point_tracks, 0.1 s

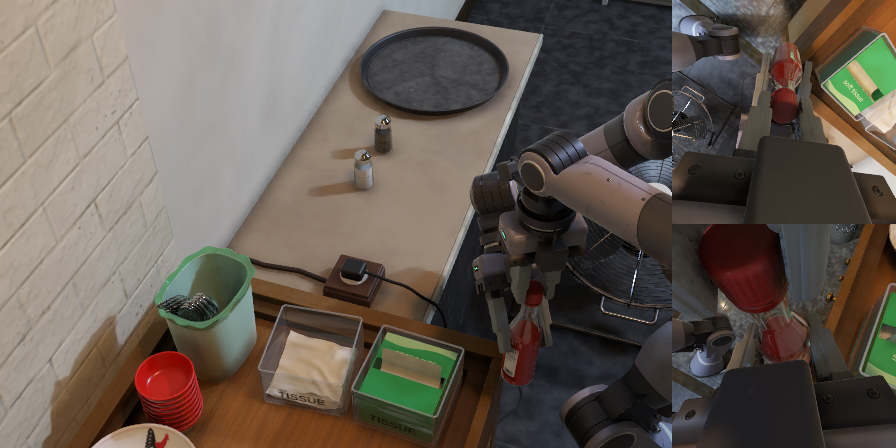R 257 160 1188, 15 97 -18, -99 13 -9, 46. L 253 82 1122, 5 71 70, -99 15 -8, 26. Camera 1194, -5 -72 -69
0: (507.5, 253.9, 1.210)
1: (547.0, 336.5, 1.192)
2: (500.4, 343.6, 1.185)
10: (543.0, 219.9, 1.038)
11: (514.4, 289.5, 1.120)
12: (549.2, 283.9, 1.124)

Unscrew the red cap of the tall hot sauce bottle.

0: (506.7, 253.2, 1.210)
1: (543.1, 336.3, 1.191)
2: (503.0, 342.5, 1.186)
10: (543.5, 218.7, 1.038)
11: (527.5, 290.2, 1.116)
12: (538.4, 282.7, 1.125)
